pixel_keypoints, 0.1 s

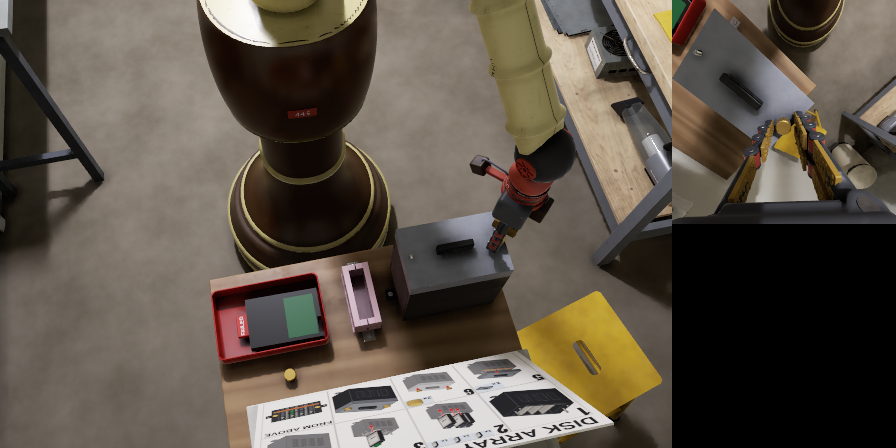R 294 19 1139, 1 43 91, 56 -75 35, 33. Base. Camera 1260, -2 -43 -90

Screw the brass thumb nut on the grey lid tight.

R679470500663535498661495502 B500500500
